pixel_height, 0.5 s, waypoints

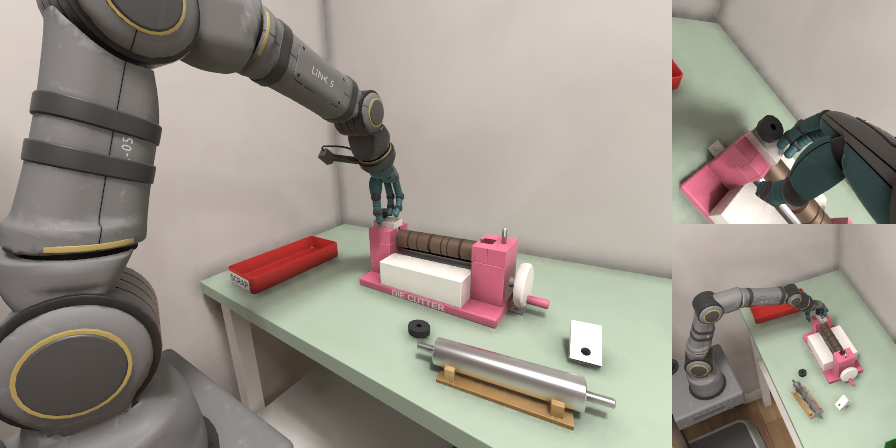R 86 162 602, -1 100 0, 58 0 81, 41, tips 13 12 104, 18 66 105, 3 64 105. Base. Camera 313, -2 28 96, 100 8 0

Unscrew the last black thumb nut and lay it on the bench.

R379210150500500500502t500500500i500501501m500502500 B500500500
